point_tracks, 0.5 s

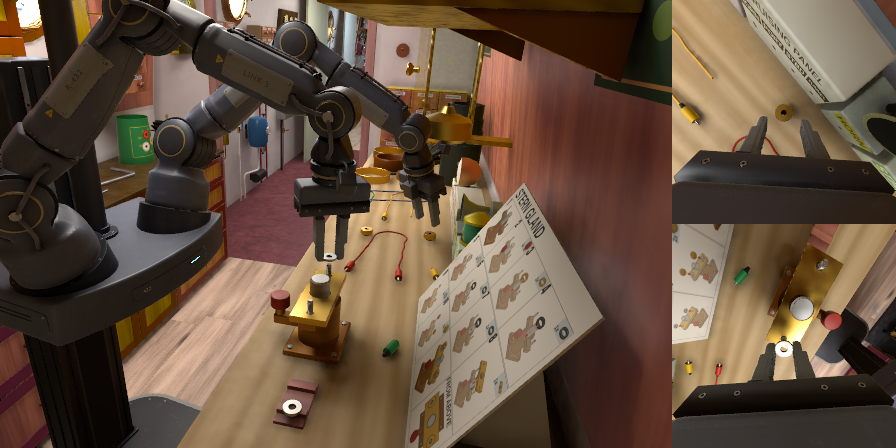R -11 45 728, -5 92 38, -95 7 -29, 23. L 223 -16 1088, 24 81 53, 53 34 -77, 45. Base. Camera 453, 4 -92 -38
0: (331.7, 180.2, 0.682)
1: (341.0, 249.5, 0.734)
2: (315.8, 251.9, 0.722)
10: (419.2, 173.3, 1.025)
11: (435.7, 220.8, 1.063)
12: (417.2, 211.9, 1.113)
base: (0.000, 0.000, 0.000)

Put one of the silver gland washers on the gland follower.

0: (331.5, 184.1, 0.684)
1: (339.5, 253.0, 0.736)
2: (317.0, 255.3, 0.724)
10: (419.1, 173.3, 1.025)
11: (435.6, 220.7, 1.063)
12: (417.1, 211.8, 1.113)
